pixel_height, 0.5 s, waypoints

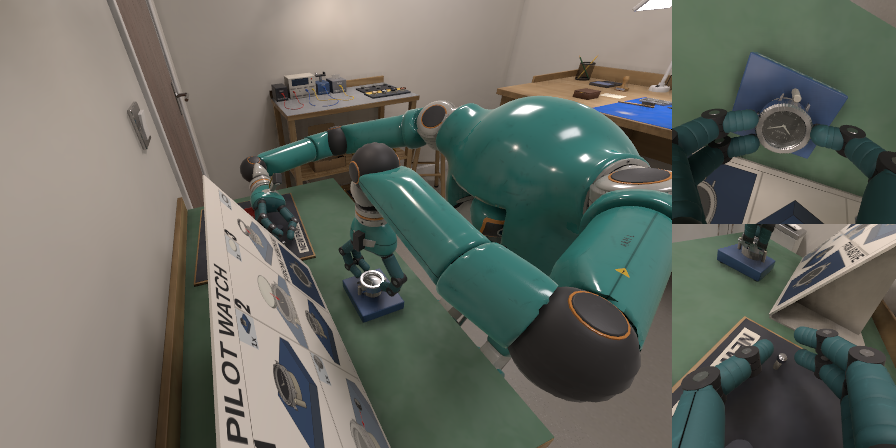R -148 434 587, 42 33 -85, -72 -44 -53, 18, tips 0 -18 146, 12 17 147, -12 17 147. L 46 432 422, 0 100 0, 66 0 -75, 41, tips 0 30 130, 12 -28 130, -12 -28 130. Base. Camera 479, -3 57 82, 100 5 0

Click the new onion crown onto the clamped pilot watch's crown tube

R283237035500500500500t500500500i500500500m500500500 L371278050500444500513t500506503i500494504m500493504 B500500500
